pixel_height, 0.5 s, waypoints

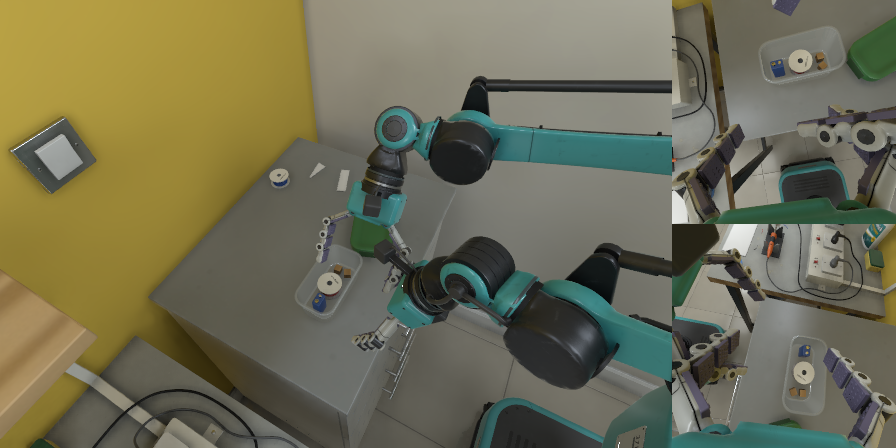R 2 563 339, -31 78 -55, -87 0 49, 116. L 38 604 292, -42 87 24, 49 0 87, 116. Camera 720, -4 78 63, 100 5 0

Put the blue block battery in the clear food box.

done
